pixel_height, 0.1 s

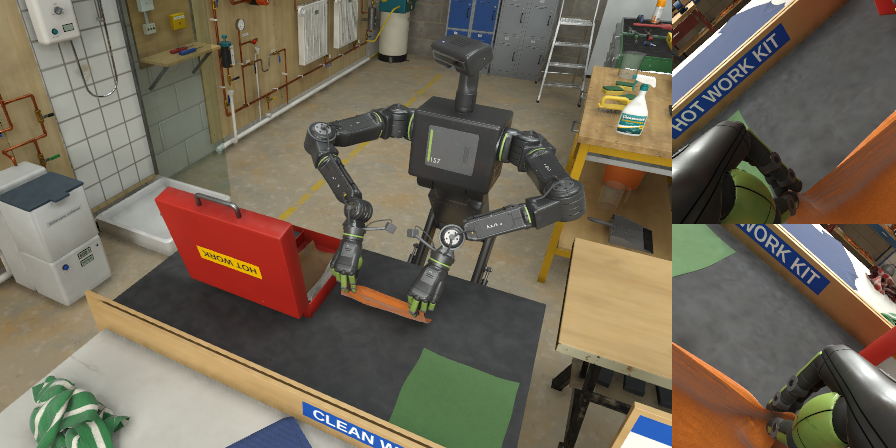R 53 918 1041, 5 100 -2, -37 0 -93, 0, tips 14 35 125, 23 50 126, 6 51 125, -10 43 56, -22 42 51. L 221 916 949, -6 100 4, 58 0 81, 0, tips 13 -37 123, 23 -48 125, 6 -51 123, -10 -43 56, -22 -42 51. Base. Camera 996, 0 56 83, 100 -1 0

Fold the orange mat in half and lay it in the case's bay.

R348291074500500500500t503523491i498490496m499491495r500500500l500500500 L411314076500500500500t504485495i497510496m500504498r500500500l501501500 B500500500
